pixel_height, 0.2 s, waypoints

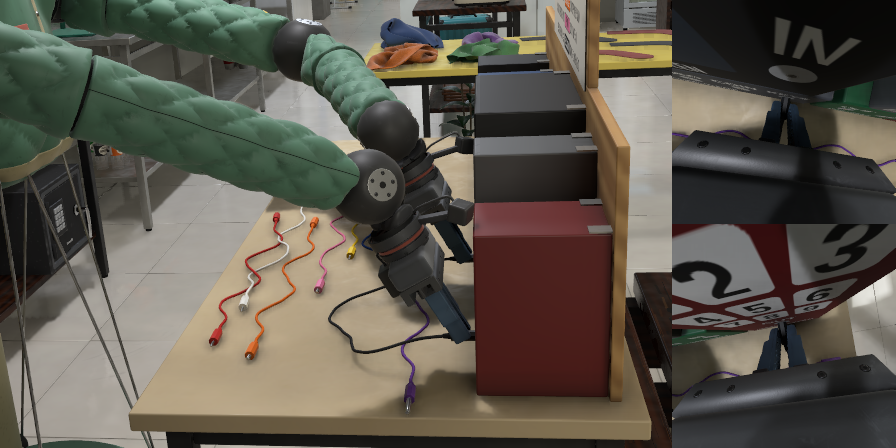R 115 507 1068, 48 87 -6, -13 0 -99, 11. L 151 507 1326, 47 88 -8, -16 0 -99, 11. Base. Camera 567, -2 32 95, 100 7 0

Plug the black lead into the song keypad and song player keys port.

R457328059500500499512 L461252058500500498512 B500500500
